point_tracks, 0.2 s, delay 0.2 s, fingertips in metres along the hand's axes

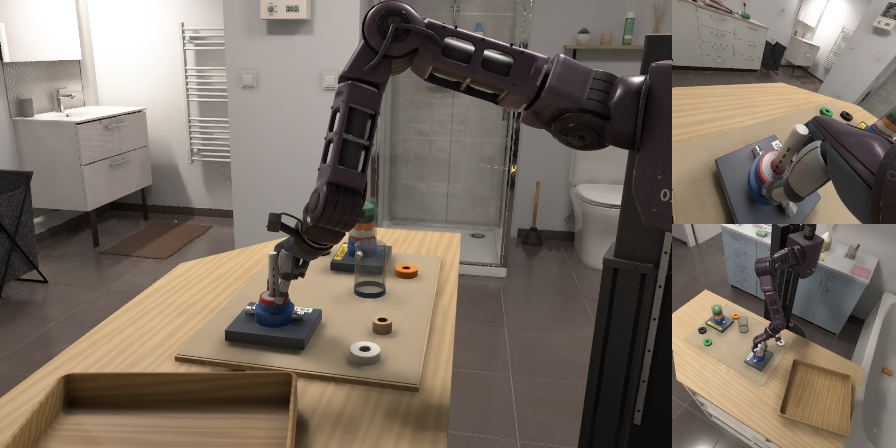R -99 109 951, -32 93 17, -31 -27 91, 29, tips 12 9 105, 13 64 106, 5 37 55, -9 35 49, -18 34 45. Base. Camera 1282, 0 -96 -29
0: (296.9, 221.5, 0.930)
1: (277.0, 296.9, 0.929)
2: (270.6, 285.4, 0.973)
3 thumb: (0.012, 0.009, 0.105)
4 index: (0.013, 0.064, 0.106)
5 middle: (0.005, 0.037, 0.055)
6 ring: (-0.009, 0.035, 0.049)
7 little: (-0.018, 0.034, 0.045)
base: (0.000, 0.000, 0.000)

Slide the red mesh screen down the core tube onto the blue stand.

0: (296.5, 219.4, 0.930)
1: (278.1, 296.7, 0.922)
2: (269.2, 282.3, 0.978)
3 thumb: (0.012, -0.001, 0.105)
4 index: (0.013, 0.077, 0.105)
5 middle: (0.005, 0.037, 0.056)
6 ring: (-0.009, 0.035, 0.051)
